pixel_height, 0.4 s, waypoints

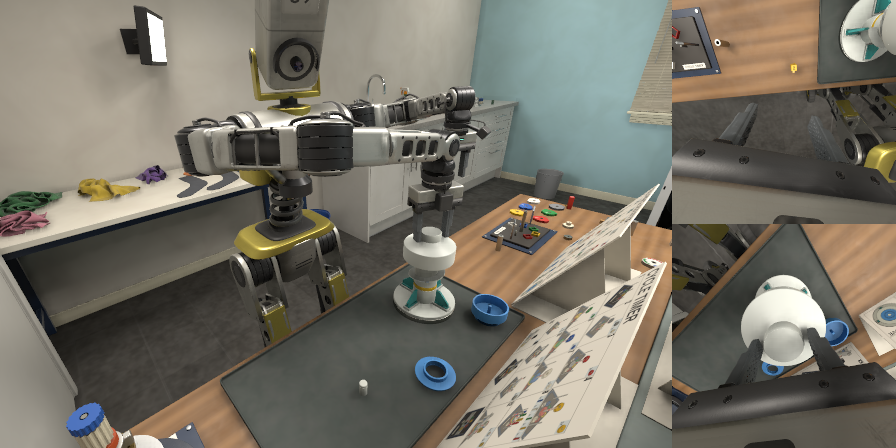R 214 367 676, 0 100 0, 96 0 27, 62. L 328 302 918, 1 100 0, -93 1 -38, 70. Base. Camera 578, -1 44 90, 100 3 0

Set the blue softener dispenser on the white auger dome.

R430219248500500500508 L455185254500497500532 B500500500
